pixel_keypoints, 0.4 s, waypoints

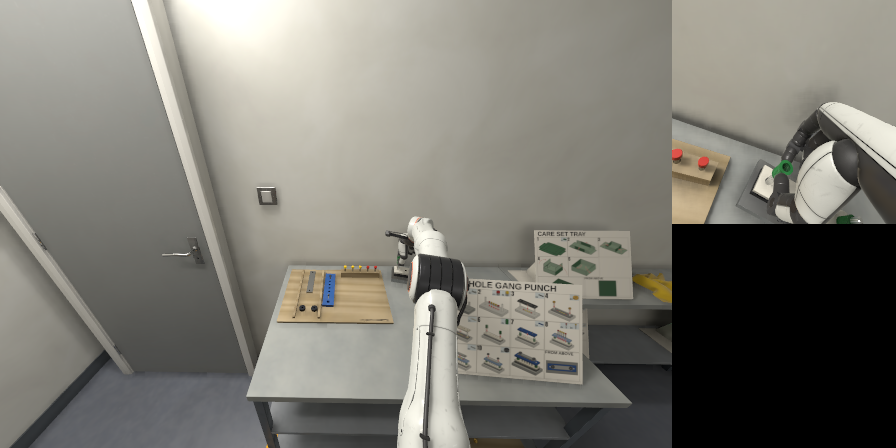R 307 177 1081, -8 87 49, 24 -46 86, 7, tips 25 46 155, 25 84 157, 9 63 92, -14 60 82, -31 58 74. Base. Camera 756, 0 -89 -46

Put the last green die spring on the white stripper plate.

R567528509561560515561557503t500503499i500497499m500500501r500500500l501500500 B500500500
